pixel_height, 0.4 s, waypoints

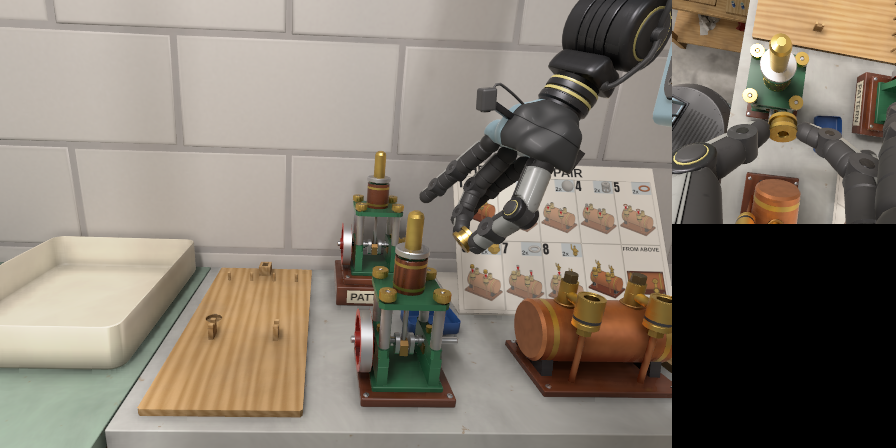R 187 155 508, -47 88 -1, -13 -6 99, 25, tips 0 -26 176, 30 107 171, 0 22 178, -30 94 176. Base. Camera 376, 1 29 96, 100 -4 0

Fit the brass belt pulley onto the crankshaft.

R484278157496514507485t500515495i500500500m500476490r500500500 B500500500
